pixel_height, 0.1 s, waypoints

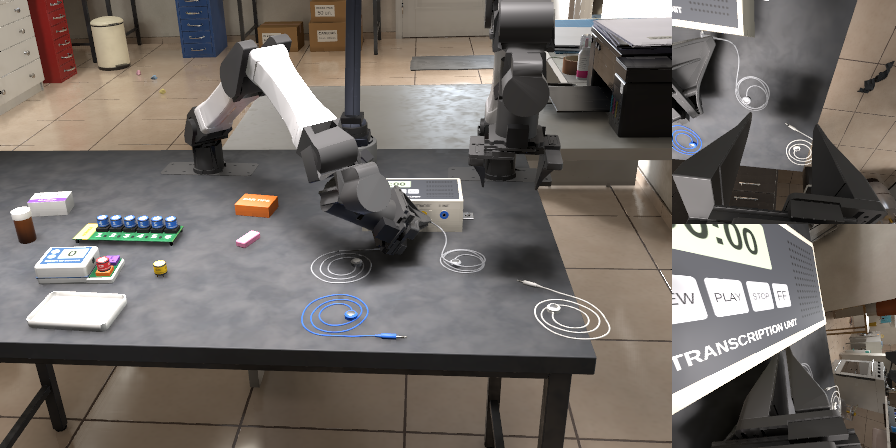R 123 538 1104, 82 53 24, 56 -83 -9, 6. L 243 440 1023, -3 100 -1, 98 2 -19, 75. Camera 569, -2 44 90, 100 4 0

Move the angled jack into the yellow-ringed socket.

R422218031500500500494 L509180129
